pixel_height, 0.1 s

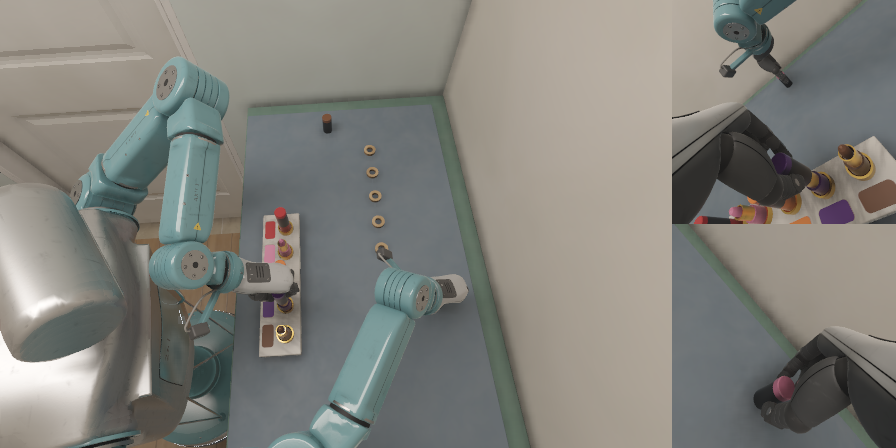R 186 754 190, 0 100 0, 97 0 23, 15, tips 15 25 124, 16 67 125, 6 43 73. L -127 681 181, 0 100 0, -97 0 -23, 9, tips 15 -30 124, 15 -63 125, 7 -44 63. Base. Camera 799, -3 90 44, 100 3 0

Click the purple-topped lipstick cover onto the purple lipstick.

R436298045500500500506t499496500i499505500m500500501 L279295115500500500491t501485496i502514496m500500500 B500500500
